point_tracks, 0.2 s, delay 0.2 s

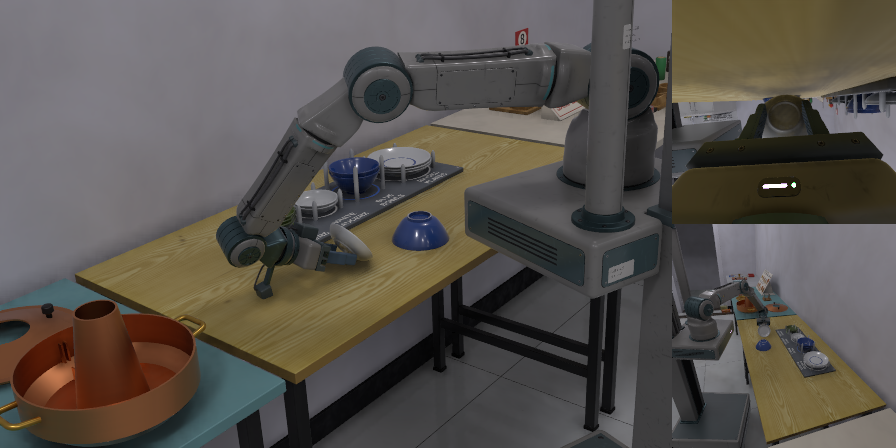R 7 56 1564, 75 12 65, -61 -27 75, 50. Base. Camera 679, -8 -92 -38
0: (288.2, 246.6, 1.486)
1: (350.6, 259.0, 1.538)
2: (327.5, 247.8, 1.591)
base: (0.000, 0.000, 0.000)

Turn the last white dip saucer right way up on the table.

0: (288.5, 248.6, 1.488)
1: (357.0, 263.9, 1.526)
2: (322.1, 246.9, 1.606)
